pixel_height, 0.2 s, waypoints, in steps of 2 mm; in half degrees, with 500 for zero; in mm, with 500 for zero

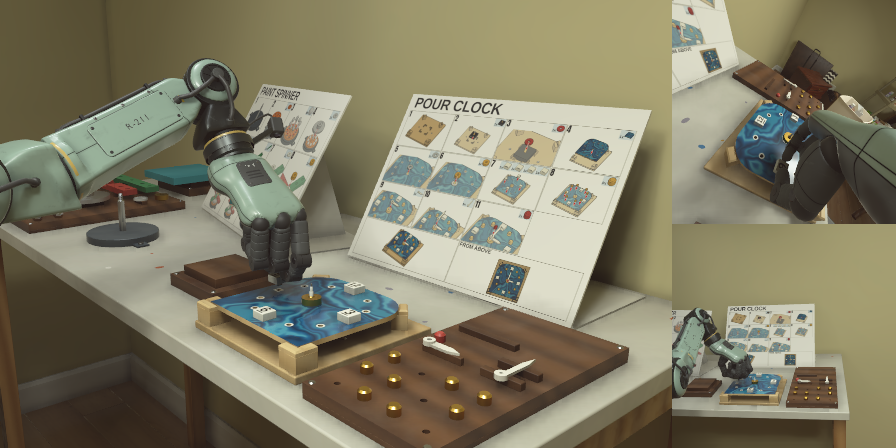R -76 292 875, 3 100 8, 59 5 -81, 6, tips 22 37 129, 24 71 131, 8 54 76, -13 52 68. Camera 1164, 0 24 97, 100 0 0

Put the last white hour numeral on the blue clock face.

R277280435500500500494t501507497i501493497m500500500r500500500
